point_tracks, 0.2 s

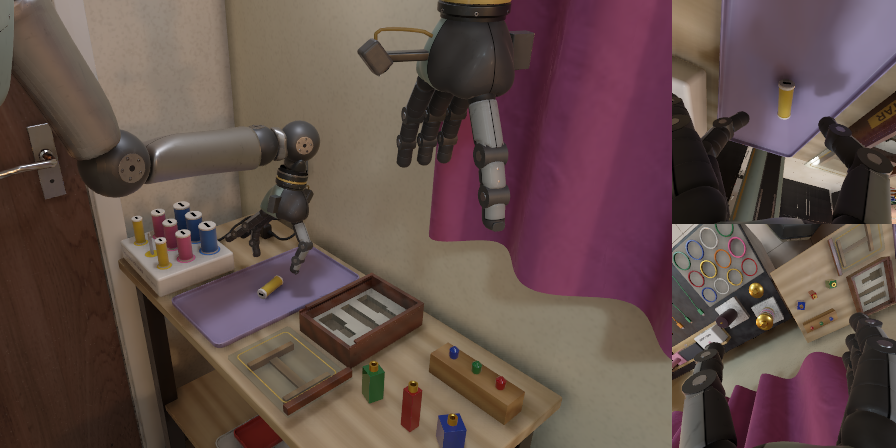R 113 -44 556, 0 88 47, -27 -45 85, 126, tips 0 -75 145, 23 74 147, 0 74 147, -23 74 147. L -118 65 1149, -22 93 28, 85 32 -42, 74, tips 0 47 145, 23 -101 131, 0 -45 147, -23 -101 131. Base. Camera 673, 0 -88 -47
0: (468.4, 47.0, 0.500)
1: (492.3, 209.5, 0.494)
2: (424.0, 149.8, 0.618)
3: (0.000, -0.075, 0.145)
4: (0.023, 0.074, 0.147)
5: (0.000, 0.074, 0.147)
6: (-0.023, 0.074, 0.147)
10: (286.6, 198.3, 1.115)
11: (294.4, 264.5, 1.129)
12: (255.8, 247.9, 1.168)
13: (0.000, 0.047, 0.145)
14: (0.023, -0.101, 0.131)
15: (0.000, -0.045, 0.147)
16: (-0.023, -0.101, 0.131)
base: (0.000, 0.000, 0.000)

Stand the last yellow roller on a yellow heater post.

0: (468.8, 47.2, 0.500)
1: (492.7, 209.6, 0.494)
2: (424.3, 150.0, 0.618)
10: (286.9, 202.9, 1.122)
11: (295.7, 268.6, 1.137)
12: (256.3, 252.3, 1.175)
13: (0.000, 0.048, 0.145)
14: (0.023, -0.104, 0.128)
16: (-0.023, -0.103, 0.129)
